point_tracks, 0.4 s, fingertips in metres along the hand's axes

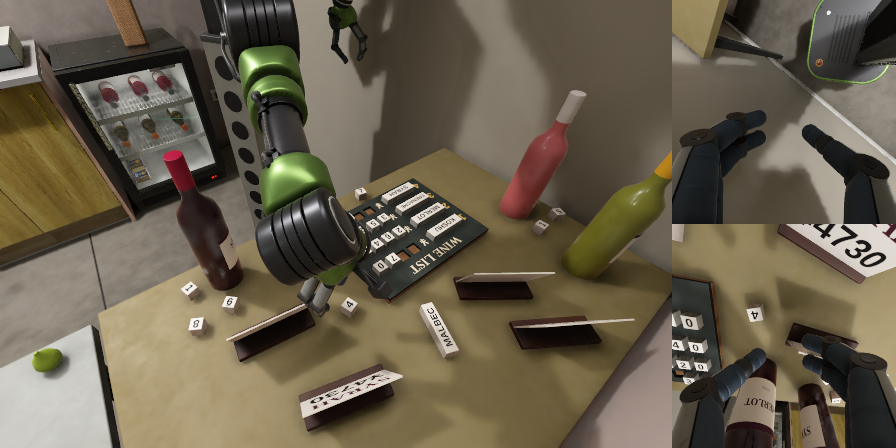R -9 108 505, -12 61 79, -63 57 -53, 36, tips 0 -27 146, 12 26 147, -12 26 146. L 54 -556 1025, 30 75 59, -87 -4 50, 36, tips 0 27 145, 12 -26 146, -12 -26 146. Base. Camera 1389, -1 -70 -72
0: (339.2, 249.2, 0.411)
1: (340.0, 277.3, 0.520)
2: (318.1, 300.8, 0.490)
3 thumb: (0.000, -0.027, 0.146)
4 index: (0.012, 0.026, 0.147)
5 middle: (-0.012, 0.026, 0.146)
10: (340.8, 14.2, 0.955)
11: (343.9, 57.5, 1.039)
12: (359.0, 53.7, 1.011)
13 thumb: (0.000, 0.027, 0.145)
14 index: (0.012, -0.026, 0.146)
15 middle: (-0.012, -0.026, 0.146)
base: (0.000, 0.000, 0.000)

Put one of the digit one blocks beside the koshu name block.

0: (221.3, 242.5, 0.369)
1: (262.8, 279.5, 0.472)
2: (225.4, 287.3, 0.464)
10: (340.7, 14.1, 0.955)
11: (343.9, 57.5, 1.039)
12: (358.8, 53.7, 1.011)
13 thumb: (0.000, 0.026, 0.145)
